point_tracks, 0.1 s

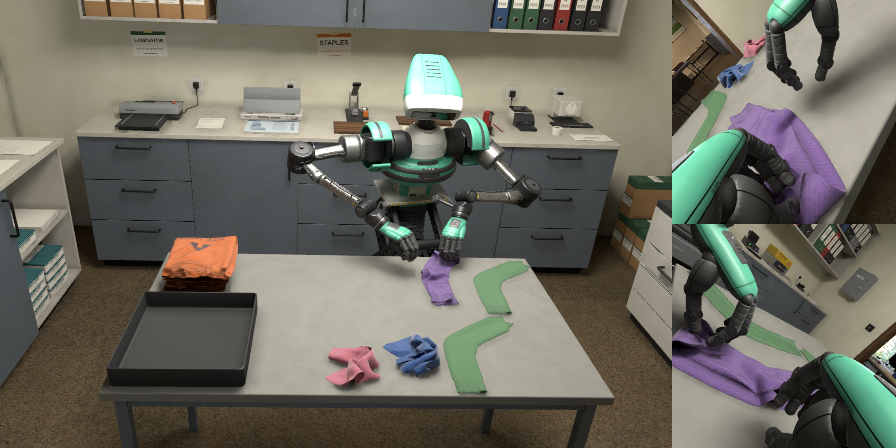R 249 112 1974, 29 93 22, 79 -10 -61, 20, tips 15 29 124, 21 65 125, 4 65 125, -12 65 121, -28 68 110. L 390 109 2043, -8 93 36, 45 -29 84, 12, tips 15 -35 123, 21 -61 125, 4 -62 124, -13 -62 122, -28 -64 109. Base. Camera 1012, 3 -90 -44
0: (398.2, 223.0, 1.947)
1: (402.2, 255.8, 1.986)
2: (412.4, 255.1, 1.962)
3: (0.015, 0.029, 0.124)
4: (0.021, 0.065, 0.125)
5: (0.004, 0.065, 0.125)
6: (-0.012, 0.065, 0.121)
7: (-0.028, 0.068, 0.110)
10: (449.4, 222.5, 2.000)
11: (445.5, 252.2, 2.057)
12: (442.9, 255.2, 2.030)
13: (0.015, -0.035, 0.123)
14: (0.021, -0.061, 0.125)
15: (0.004, -0.062, 0.124)
16: (-0.013, -0.062, 0.122)
17: (-0.028, -0.064, 0.109)
base: (0.000, 0.000, 0.000)

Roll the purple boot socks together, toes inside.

0: (398.2, 223.0, 1.947)
1: (402.2, 255.8, 1.986)
2: (412.4, 255.1, 1.961)
3: (0.015, 0.030, 0.124)
4: (0.021, 0.065, 0.126)
6: (-0.012, 0.066, 0.121)
7: (-0.028, 0.067, 0.109)
10: (447.9, 224.5, 1.987)
11: (445.8, 251.5, 2.059)
12: (442.5, 256.5, 2.029)
13: (0.015, -0.029, 0.124)
14: (0.021, -0.064, 0.125)
15: (0.004, -0.064, 0.125)
16: (-0.013, -0.064, 0.122)
17: (-0.027, -0.067, 0.109)
